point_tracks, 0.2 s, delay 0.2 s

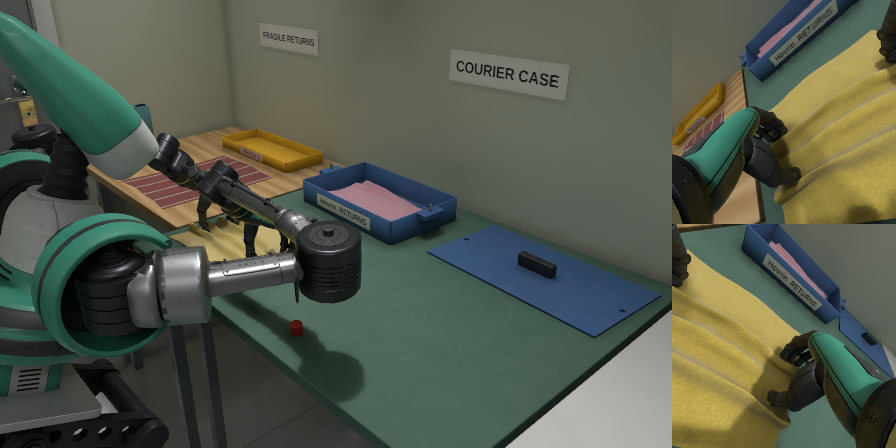R -136 65 1258, 3 90 43, 79 -28 55, 58, tips 15 11 124, 21 83 125, 4 85 126, -12 81 122, -27 83 110. L -265 0 1406, 4 90 43, -78 29 -56, 58, tips 15 -10 124, 21 -83 125, 4 -83 126, -12 -83 122, -28 -85 110. Base. Camera 601, -2 -91 -42
0: (264.3, 201.2, 1.206)
1: (252.6, 260.7, 1.236)
2: (284.6, 248.9, 1.279)
3: (0.015, 0.011, 0.124)
4: (0.021, 0.083, 0.125)
5: (0.004, 0.085, 0.126)
6: (-0.012, 0.081, 0.122)
7: (-0.027, 0.083, 0.110)
10: (213.8, 174.2, 1.355)
11: (204.8, 228.2, 1.384)
12: (234.8, 218.2, 1.428)
13: (0.015, -0.010, 0.124)
14: (0.021, -0.083, 0.125)
15: (0.004, -0.083, 0.126)
16: (-0.012, -0.083, 0.122)
17: (-0.028, -0.085, 0.110)
base: (0.000, 0.000, 0.000)

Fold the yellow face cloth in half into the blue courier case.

0: (262.9, 202.5, 1.205)
1: (263.2, 257.6, 1.251)
2: (271.4, 254.6, 1.262)
3: (0.018, 0.048, 0.116)
4: (0.020, 0.060, 0.122)
5: (0.004, 0.069, 0.123)
6: (-0.012, 0.072, 0.122)
7: (-0.027, 0.074, 0.110)
10: (212.6, 175.6, 1.354)
11: (212.9, 226.4, 1.396)
12: (224.2, 222.7, 1.413)
13: (0.018, -0.050, 0.114)
14: (0.021, -0.063, 0.122)
15: (0.004, -0.072, 0.123)
16: (-0.012, -0.077, 0.122)
17: (-0.028, -0.079, 0.109)
